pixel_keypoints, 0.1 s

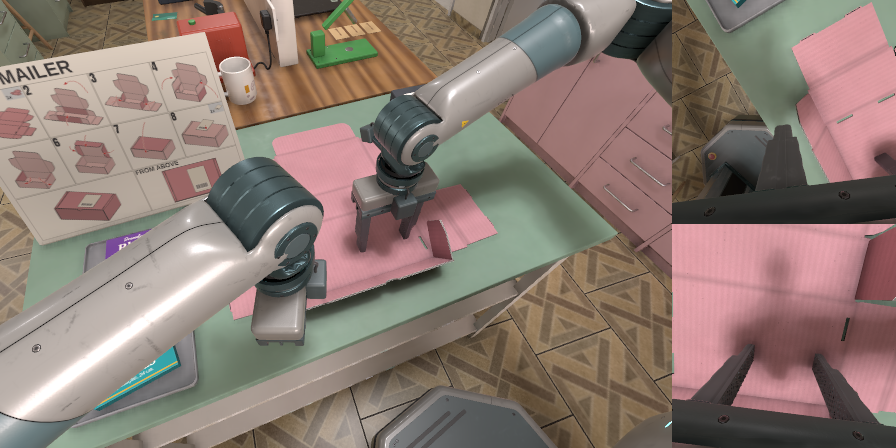R 92 26 639, -1 57 82, 94 -27 19, 80. L -56 139 470, -1 57 82, 0 -82 57, 0. Base. Camera 552, 0 -58 -82

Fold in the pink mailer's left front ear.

R553469520521535517567514516 L441623570452655557453679553 B500500500
